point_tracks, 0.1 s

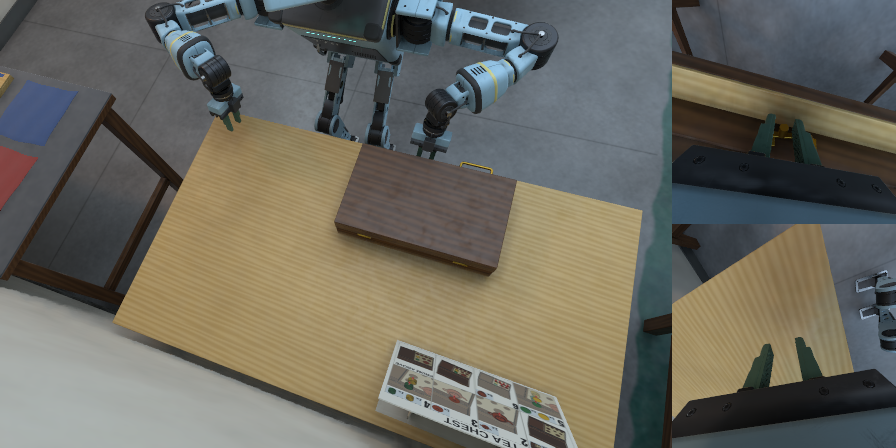R -337 -332 1386, 5 51 86, 50 -76 42, 32. L 276 -194 1329, -8 65 75, 94 30 -16, 25. Base. Camera 1222, -11 -35 -93
0: (222.4, 94.1, 1.282)
1: (227.9, 127.4, 1.375)
2: (237.4, 117.0, 1.397)
10: (432.1, 130.4, 1.239)
11: (429.4, 163.4, 1.326)
12: (415.5, 159.5, 1.333)
base: (0.000, 0.000, 0.000)

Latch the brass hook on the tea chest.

10: (431.9, 131.1, 1.240)
11: (429.2, 164.1, 1.327)
12: (415.3, 160.2, 1.334)
